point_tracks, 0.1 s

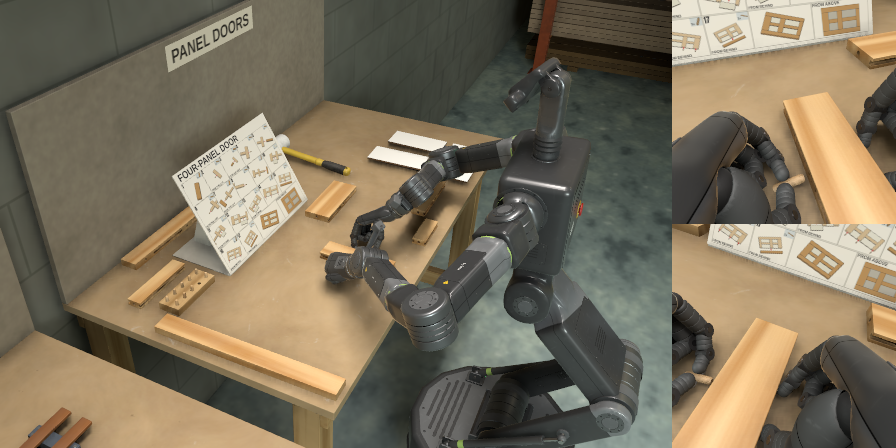R 76 72 1810, -19 96 22, -89 -26 37, 17, tips 16 24 124, 15 69 125, 7 44 74, -10 40 66, -22 39 59. L 31 130 1754, 21 40 89, 91 24 -33, 0, tips 17 -36 107, 19 -53 108, 7 -44 64, -10 -42 58, -22 -41 52. Base. Camera 1100, 1 -82 -57
0: (371.6, 207.2, 1.784)
1: (368.9, 251.0, 1.803)
2: (356.6, 247.3, 1.817)
3: (0.016, 0.024, 0.124)
4: (0.015, 0.069, 0.125)
5: (0.007, 0.044, 0.074)
6: (-0.010, 0.040, 0.066)
7: (-0.022, 0.039, 0.059)
10: (337.2, 255.4, 1.647)
11: (350.1, 272.6, 1.750)
12: (343.3, 270.6, 1.757)
13: (0.017, -0.036, 0.107)
14: (0.019, -0.053, 0.108)
15: (0.007, -0.044, 0.064)
16: (-0.010, -0.042, 0.058)
17: (-0.022, -0.041, 0.052)
base: (0.000, 0.000, 0.000)

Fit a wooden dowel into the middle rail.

0: (372.0, 206.9, 1.785)
1: (369.2, 250.7, 1.804)
2: (356.9, 247.0, 1.818)
3: (0.016, 0.024, 0.125)
7: (-0.021, 0.039, 0.059)
10: (337.7, 254.9, 1.648)
11: (350.5, 272.6, 1.751)
12: (343.6, 270.6, 1.757)
13: (0.019, -0.040, 0.105)
14: (0.020, -0.049, 0.106)
15: (0.007, -0.044, 0.065)
16: (-0.010, -0.042, 0.057)
